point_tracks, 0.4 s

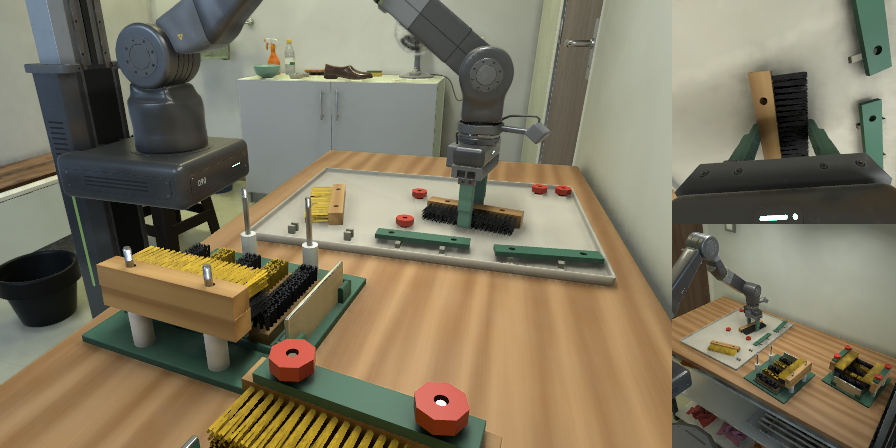R 226 -18 775, 1 93 38, -51 33 -79, 64. Base. Camera 301, -1 -92 -38
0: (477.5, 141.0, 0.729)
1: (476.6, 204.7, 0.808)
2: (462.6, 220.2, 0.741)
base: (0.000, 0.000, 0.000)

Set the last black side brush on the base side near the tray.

0: (478.1, 137.9, 0.726)
1: (476.0, 203.0, 0.801)
2: (464.0, 216.6, 0.742)
